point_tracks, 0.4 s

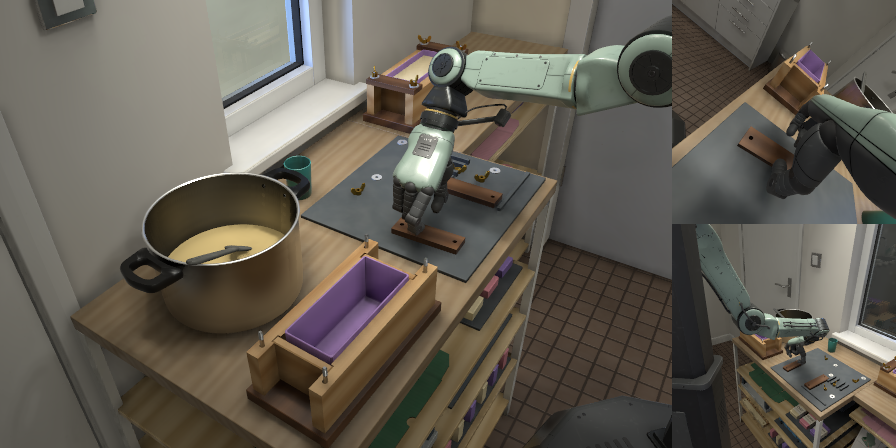R 161 -4 1094, 4 80 60, -54 52 -66, 29, tips 22 23 129, 22 90 131, 8 52 90, -14 48 80. Base. Camera 703, -4 -80 -60
0: (429.1, 162.5, 1.022)
1: (431.6, 213.5, 1.110)
2: (419.4, 227.8, 1.078)
3: (0.022, 0.023, 0.129)
4: (0.022, 0.090, 0.131)
5: (0.008, 0.052, 0.090)
6: (-0.014, 0.048, 0.080)
base: (0.000, 0.000, 0.000)

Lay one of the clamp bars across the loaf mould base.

0: (428.1, 171.6, 1.033)
1: (430.6, 221.3, 1.121)
2: (418.5, 235.8, 1.088)
